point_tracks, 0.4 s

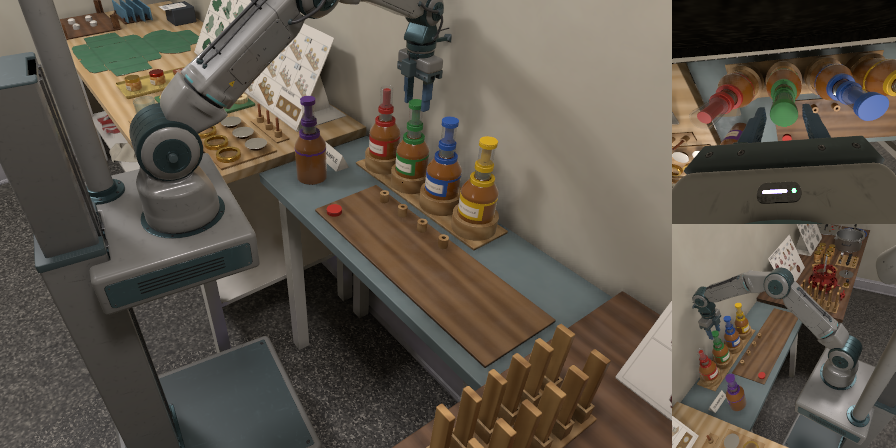R 201 -304 1308, 2 79 61, 56 50 -66, 52. Base. Camera 816, -2 -79 -61
0: (419.6, 53.2, 1.235)
1: (406.6, 95.9, 1.332)
2: (425.7, 105.9, 1.284)
base: (0.000, 0.000, 0.000)

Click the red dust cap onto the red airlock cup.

0: (413.6, 44.3, 1.212)
1: (400.8, 88.4, 1.309)
2: (420.1, 98.3, 1.261)
